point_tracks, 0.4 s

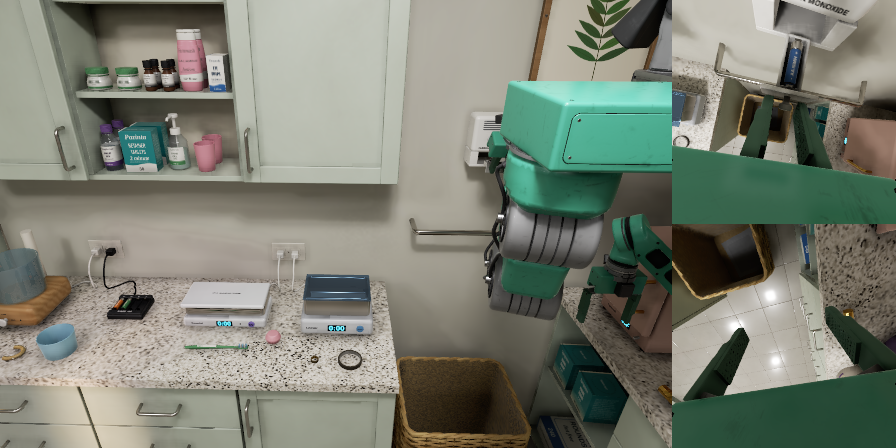R 690 240 1085, 0 90 44, 100 1 -2, 104. L 456 -149 1187, 1 49 87, 100 3 -3, 27. Base. Camera 1668, 0 -90 -44
0: (616.3, 276.8, 1.033)
1: (578.2, 315.6, 1.086)
2: (626.9, 316.5, 1.084)
10: (511.9, 142.1, 1.082)
11: (505.1, 170.5, 1.186)
12: (488.3, 170.0, 1.187)
base: (0.000, 0.000, 0.000)

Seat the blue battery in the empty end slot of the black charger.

10: (514.1, 130.6, 1.071)
11: (513.0, 164.5, 1.166)
12: (485.4, 159.8, 1.176)
